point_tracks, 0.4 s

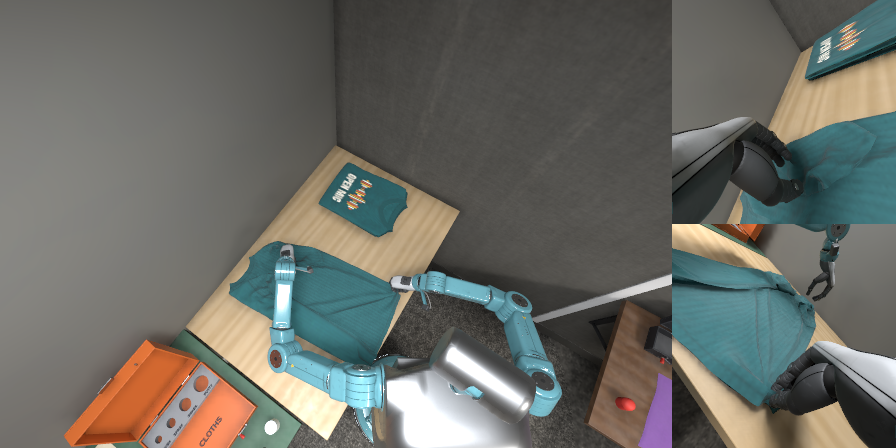R 249 267 1357, 1 43 91, -93 -33 17, 0, tips 15 38 125, 22 52 126, 4 51 127. L -182 149 1366, 1 42 91, 23 88 -41, 31, tips 15 -24 124, 21 -69 126, 4 -70 126. Base. Camera 1385, -2 -42 -91
0: (401.1, 280.5, 1.248)
1: (398.5, 289.3, 1.355)
2: (393.7, 287.5, 1.358)
3: (0.015, 0.038, 0.125)
4: (0.022, 0.052, 0.126)
5: (0.004, 0.051, 0.127)
10: (286.3, 249.1, 1.257)
11: (291.8, 265.0, 1.356)
12: (289.6, 253.6, 1.377)
13: (0.015, -0.024, 0.124)
14: (0.021, -0.069, 0.126)
15: (0.004, -0.070, 0.126)
base: (0.000, 0.000, 0.000)

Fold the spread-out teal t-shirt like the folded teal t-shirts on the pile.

0: (401.1, 280.4, 1.248)
1: (398.5, 289.2, 1.355)
2: (393.8, 287.4, 1.359)
3: (0.021, 0.083, 0.100)
4: (0.018, 0.023, 0.110)
5: (0.005, 0.034, 0.116)
10: (286.9, 249.6, 1.263)
11: (292.3, 265.7, 1.361)
12: (289.9, 253.6, 1.383)
13: (0.015, -0.022, 0.124)
14: (0.021, -0.072, 0.126)
15: (0.004, -0.073, 0.126)
